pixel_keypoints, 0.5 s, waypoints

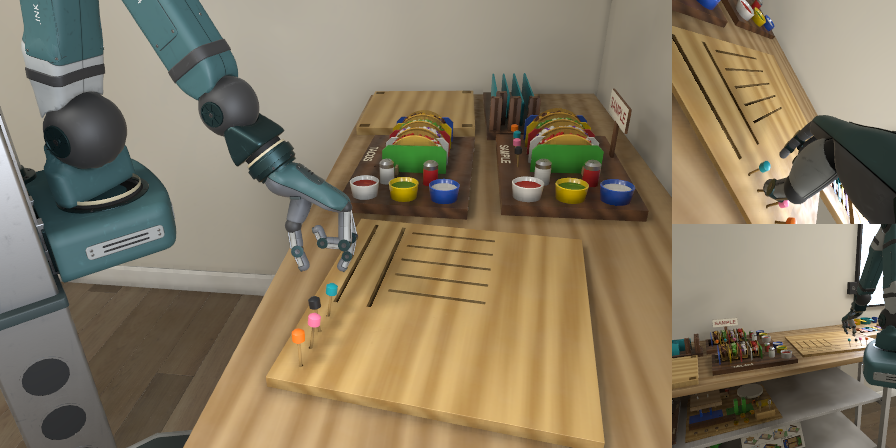R -17 50 759, 2 97 23, 99 1 -11, 22, tips 15 21 124, 15 73 125, 6 43 74. Base. Camera 495, -6 -88 -46

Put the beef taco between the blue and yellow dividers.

R476448460463582464491585460t500500500i500499500m500500499 B500500499
